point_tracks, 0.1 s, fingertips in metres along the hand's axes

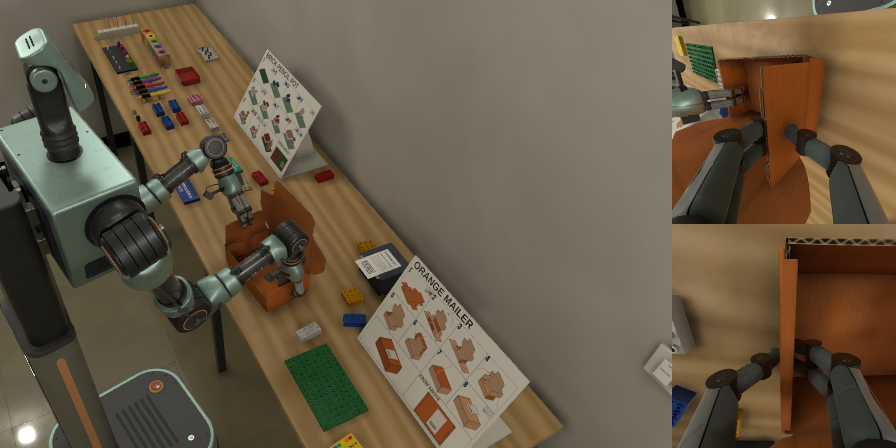R -128 192 1757, -6 67 74, -63 -60 49, 3, tips 0 -10 144, 12 11 146, -12 10 145. L -268 -8 1814, 35 90 26, -47 -7 88, 0, tips 0 9 143, 12 -8 147, -12 -8 147. Base. Camera 2158, 6 -72 -69
0: (290.1, 264.1, 1.667)
1: (292.5, 292.7, 1.751)
2: (287.6, 287.3, 1.762)
3 thumb: (0.000, -0.010, 0.144)
4 index: (0.012, 0.011, 0.146)
5 middle: (-0.012, 0.010, 0.145)
10: (228.0, 183.2, 1.782)
11: (242.9, 220.2, 1.823)
12: (245.3, 220.7, 1.805)
13 thumb: (0.000, 0.009, 0.143)
14 index: (0.012, -0.008, 0.147)
15 middle: (-0.012, -0.008, 0.147)
base: (0.000, 0.000, 0.000)

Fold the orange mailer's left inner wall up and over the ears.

0: (290.0, 264.1, 1.668)
1: (292.1, 292.3, 1.752)
2: (287.9, 287.8, 1.762)
3 thumb: (0.000, 0.018, 0.125)
4 index: (0.012, -0.007, 0.137)
5 middle: (-0.012, -0.010, 0.136)
10: (226.8, 179.2, 1.781)
11: (241.8, 216.4, 1.821)
12: (244.5, 216.8, 1.800)
13 thumb: (0.000, 0.011, 0.143)
14 index: (0.012, -0.011, 0.147)
15 middle: (-0.012, -0.011, 0.146)
